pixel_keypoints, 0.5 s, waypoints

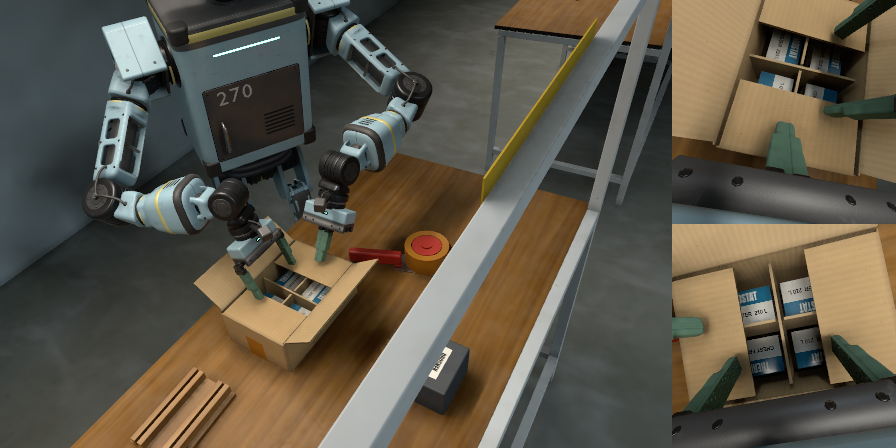R -138 118 1209, 41 81 42, -54 58 -61, 110. L -36 74 1242, -21 95 21, -84 -29 47, 0. Base. Camera 967, -10 -76 -65

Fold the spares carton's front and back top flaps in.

R413515501455551501420606502 L511451450495526452505532449 B500500500
